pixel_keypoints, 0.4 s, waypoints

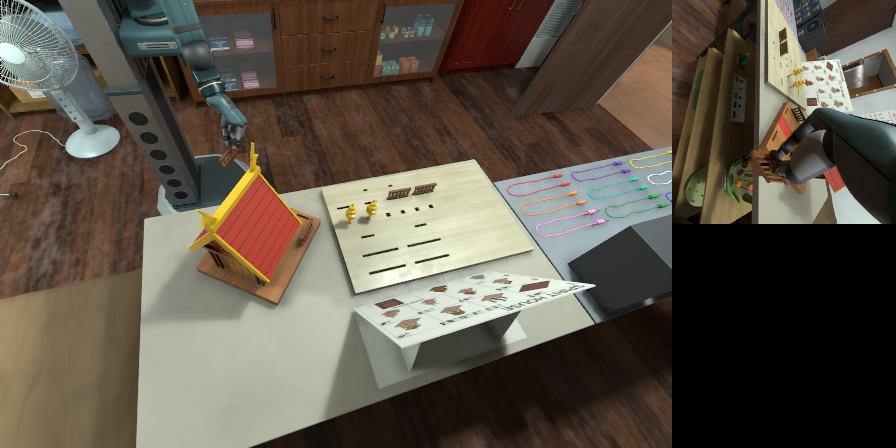R -306 -233 898, -25 78 57, 89 42 -19, 0, tips 15 34 124, 16 53 126, 7 44 63. Base. Camera 1588, 8 -54 -84

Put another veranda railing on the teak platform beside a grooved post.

R399321500t501508498i502492497m500500500 B478500504
